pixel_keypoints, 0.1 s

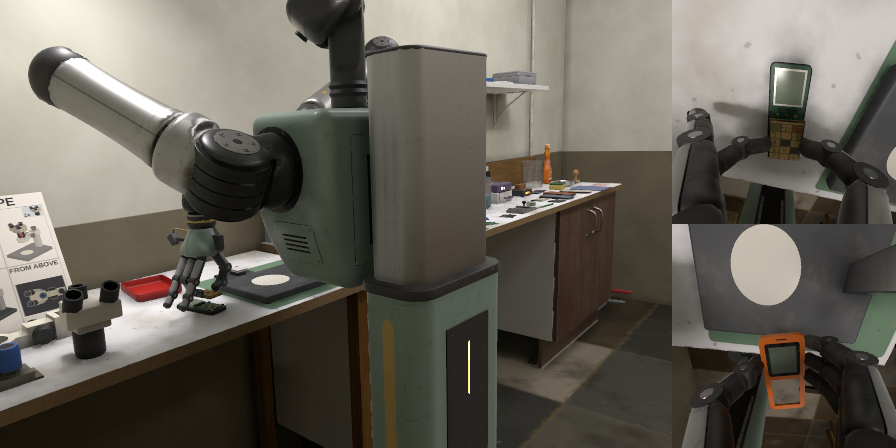R -66 73 1234, 5 98 18, 53 -18 83, 43, tips 0 -31 145, 23 30 147, 0 29 147, -23 29 147. L -277 149 1140, 4 99 16, 52 -16 84, 27, tips 0 25 129, 23 -89 140, 0 -20 131, -23 -89 140. Base. Camera 372, -4 -98 -17

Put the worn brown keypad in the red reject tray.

R468470500465549505476542495t500515496i500492498m500490498r500490498 L366519504375598497364603508t500497498i500495496m500505498r500495496 B500500500
